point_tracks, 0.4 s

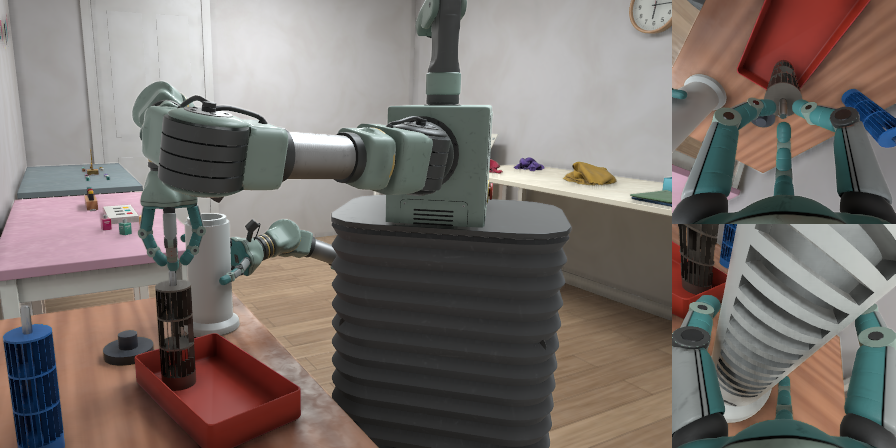R -288 104 1203, -69 29 -66, -72 -15 68, 142, tips 0 -82 146, 71 42 146, -71 42 147. L -268 57 916, 0 98 22, 24 21 -95, 23, tips 0 20 146, 17 -9 147, -17 -10 146. Base. Camera 1224, 0 -98 -22
0: (246.0, 252.7, 1.282)
1: (223.7, 278.9, 1.148)
2: (182.2, 263.4, 1.258)
3: (0.000, -0.082, 0.146)
4: (0.071, 0.042, 0.146)
5: (-0.071, 0.042, 0.147)
10: (168.2, 185.7, 0.890)
11: (172.1, 261.4, 0.896)
12: (173.1, 254.2, 0.937)
13: (0.000, 0.020, 0.146)
14: (0.017, -0.009, 0.147)
15: (-0.017, -0.010, 0.146)
base: (0.000, 0.000, 0.000)

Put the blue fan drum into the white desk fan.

0: (246.2, 252.7, 1.283)
1: (223.8, 278.9, 1.148)
2: (182.3, 263.3, 1.258)
4: (0.071, 0.041, 0.146)
5: (-0.070, 0.042, 0.146)
10: (136.2, 144.8, 0.836)
11: (141.2, 227.0, 0.832)
12: (142.6, 218.4, 0.892)
13: (0.000, 0.030, 0.146)
14: (0.026, -0.015, 0.146)
15: (-0.026, -0.015, 0.147)
